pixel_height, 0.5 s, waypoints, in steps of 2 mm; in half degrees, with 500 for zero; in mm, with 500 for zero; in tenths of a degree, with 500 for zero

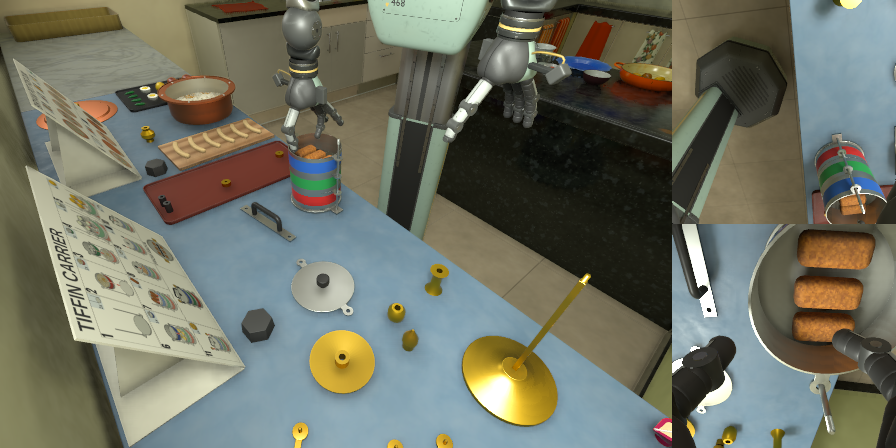R -62 391 740, 0 100 1, 61 0 79, 65, tips 0 -42 145, 23 99 133, 0 40 146, -23 103 129. L 275 275 577, 0 100 1, -88 0 -47, 126, tips 0 86 139, 23 -84 140, 0 -84 140, -23 -84 140. Base. Camera 1456, 1 67 75, 100 -2 0

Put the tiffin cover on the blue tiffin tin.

R305137532500500500499i500504496m500500500r500500500 L484125591500500500500t500500499i500499500m500500500r500500500 B493478567
